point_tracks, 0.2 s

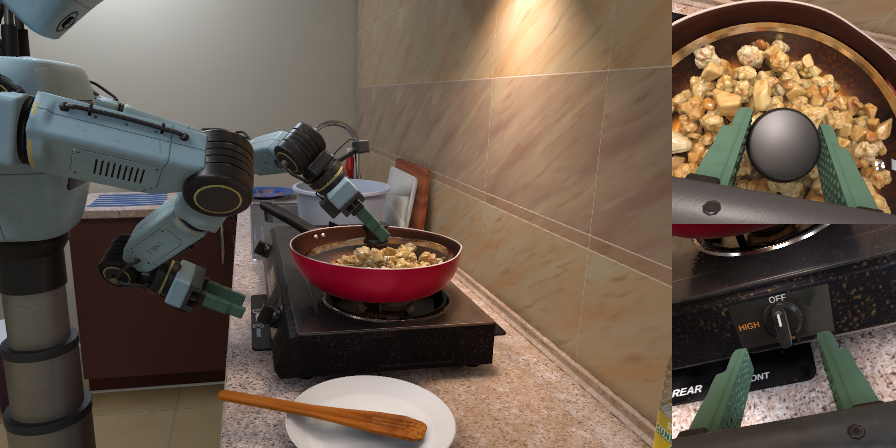R -178 146 997, 89 40 24, 16 22 -96, 50. L 79 11 1020, 68 69 25, 11 23 -97, 48. Camera 448, 0 -97 -23
0: (173.1, 278.9, 0.969)
1: (237.0, 296.7, 1.031)
2: (236.4, 311.0, 0.963)
10: (333.4, 183.1, 0.991)
11: (381.4, 233.5, 0.987)
12: (374.4, 224.7, 1.053)

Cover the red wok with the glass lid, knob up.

0: (172.9, 278.9, 0.969)
1: (236.8, 296.7, 1.031)
2: (236.2, 310.9, 0.963)
10: (332.9, 185.7, 0.992)
11: (380.2, 235.4, 0.993)
12: (374.4, 227.9, 1.049)
